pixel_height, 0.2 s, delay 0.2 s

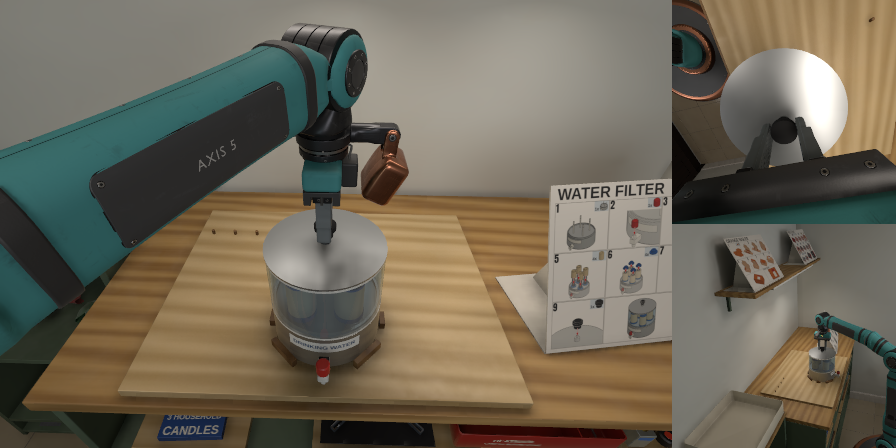R -15 325 420, 0 100 0, 3 0 100, 32. Camera 573, 0 61 79, 100 -1 0

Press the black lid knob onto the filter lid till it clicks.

R324225247500500500515
